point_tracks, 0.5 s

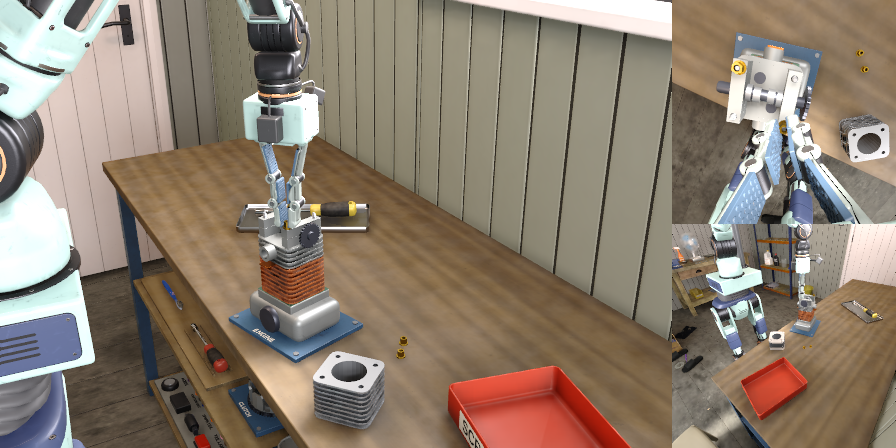R -75 -17 1151, 3 91 41, 94 12 -33, 9. Base. Camera 680, -3 -91 -41
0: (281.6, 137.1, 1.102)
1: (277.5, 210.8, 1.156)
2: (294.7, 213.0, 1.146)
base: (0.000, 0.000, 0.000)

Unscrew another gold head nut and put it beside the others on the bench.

0: (282.4, 136.6, 1.101)
1: (281.4, 213.3, 1.144)
2: (291.7, 209.7, 1.156)
